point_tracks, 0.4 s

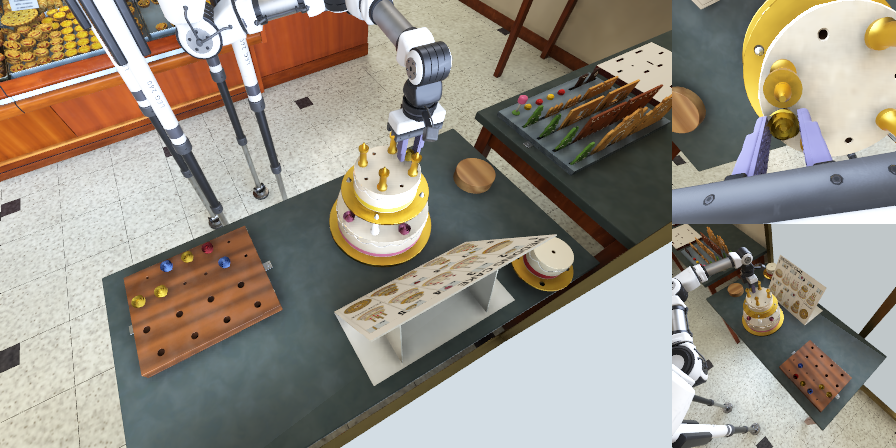R 173 -169 783, 3 54 84, -93 31 -17, 29. Base. Camera 825, -3 -54 -84
0: (416.8, 110.4, 0.682)
1: (416.8, 149.3, 0.788)
2: (398.4, 154.9, 0.779)
base: (0.000, 0.000, 0.000)

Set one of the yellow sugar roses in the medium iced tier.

0: (416.3, 112.7, 0.688)
1: (418.4, 150.5, 0.794)
2: (396.0, 157.4, 0.783)
